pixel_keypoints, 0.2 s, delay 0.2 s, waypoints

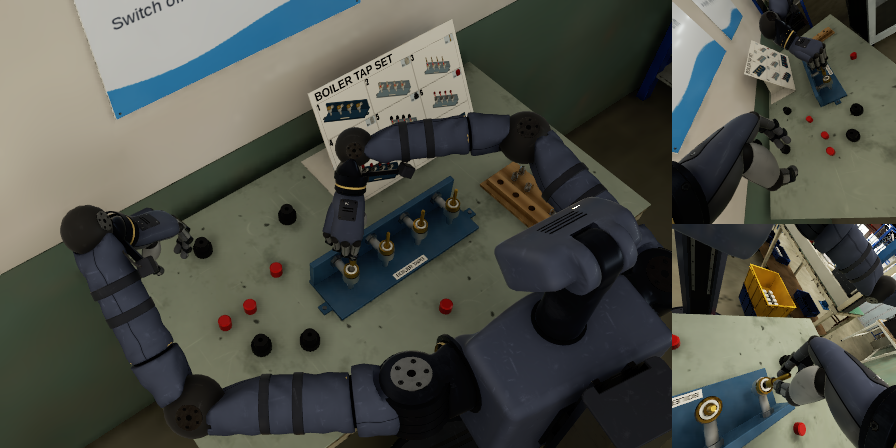R 34 56 1413, 1 59 81, -16 80 -58, 0, tips 15 37 124, 17 55 126, 6 45 63, -10 43 56, -22 42 51. L -291 63 1242, -1 58 81, -62 64 -46, 35, tips 15 -22 124, 24 -72 125, 6 -72 126, -10 -40 66, -21 -39 59. Base. Camera 2139, 0 -58 -81

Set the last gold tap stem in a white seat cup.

R516491506515537506514550506t501511496i502488495m500500500r500500500l500500500 L322491501325564502346536500t500500500i500500500r500500499l500500499 B500500499
